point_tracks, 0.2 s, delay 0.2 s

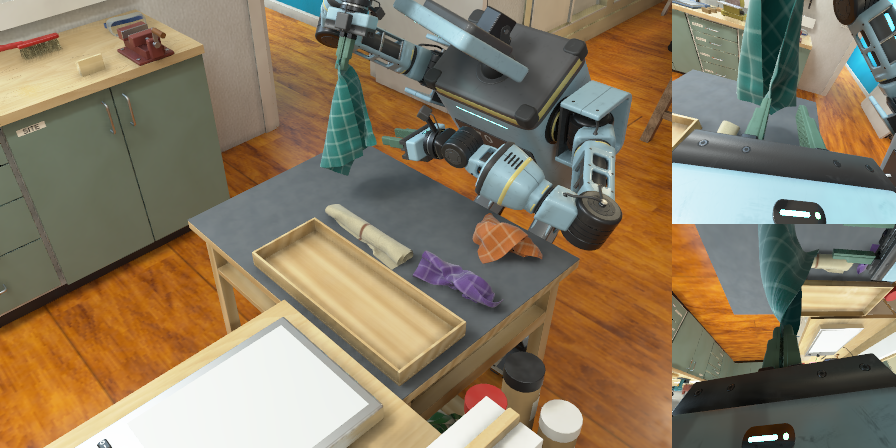R 13 -372 1539, -22 94 27, 83 33 -45, 2. L 139 -211 1596, -67 -21 72, 71 -47 53, 36. Base. Camera 1890, -6 -79 -62
0: (352.5, 11.2, 1.507)
1: (336.8, 62.8, 1.544)
2: (344.7, 64.8, 1.534)
10: (430.6, 141.6, 1.510)
11: (400.0, 131.2, 1.610)
12: (384.7, 140.4, 1.581)
base: (0.000, 0.000, 0.000)

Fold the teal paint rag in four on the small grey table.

0: (352.6, 11.2, 1.507)
1: (336.5, 62.6, 1.545)
2: (345.3, 64.9, 1.534)
10: (430.6, 141.6, 1.510)
11: (400.1, 131.1, 1.610)
12: (384.7, 140.4, 1.581)
